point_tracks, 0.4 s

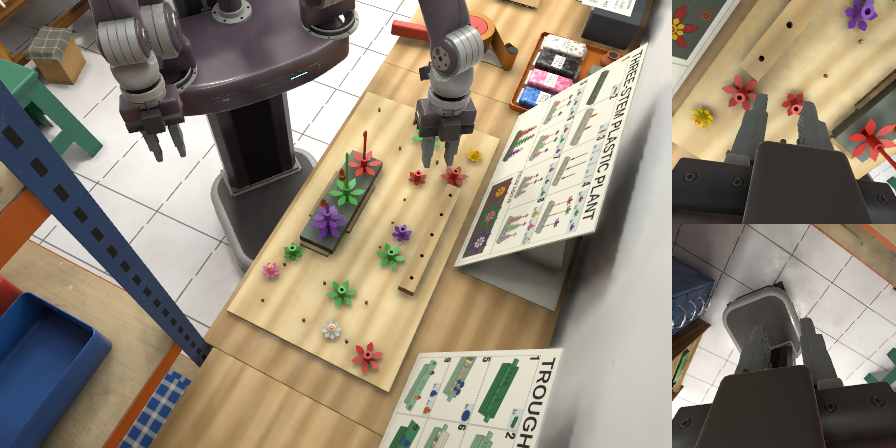R -308 -137 936, 5 62 79, -97 23 -12, 32. L 192 -125 956, 2 65 76, -100 8 -4, 32. Camera 873, -1 -50 -87
0: (146.7, 96.5, 0.842)
1: (182.7, 146.2, 0.939)
2: (154.8, 152.0, 0.933)
10: (445.8, 104.6, 0.864)
11: (423.0, 157.9, 0.955)
12: (450.0, 155.8, 0.957)

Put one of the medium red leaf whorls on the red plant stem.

0: (146.8, 96.5, 0.842)
1: (182.7, 146.2, 0.939)
2: (154.8, 152.1, 0.933)
10: (469.5, 107.1, 0.904)
11: (445.0, 156.8, 0.997)
12: (470.9, 154.6, 0.999)
